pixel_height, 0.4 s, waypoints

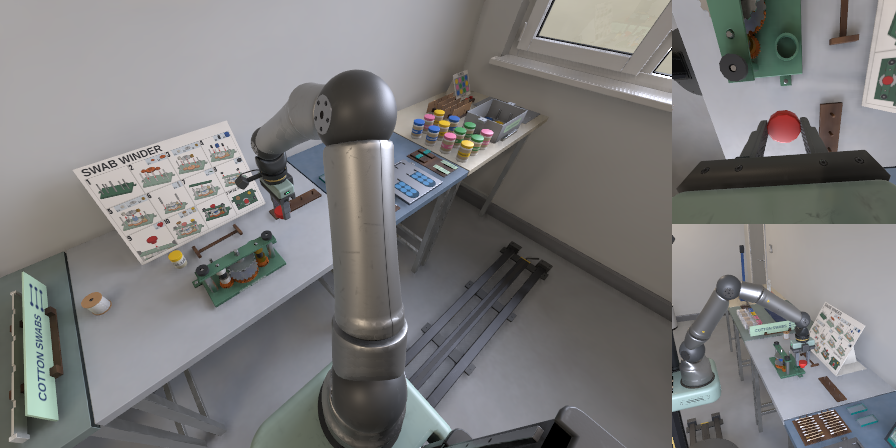R -162 558 575, 0 100 1, -63 -1 77, 45. Base. Camera 675, 0 73 68, 100 0 0

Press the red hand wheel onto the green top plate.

R249225153499500500491
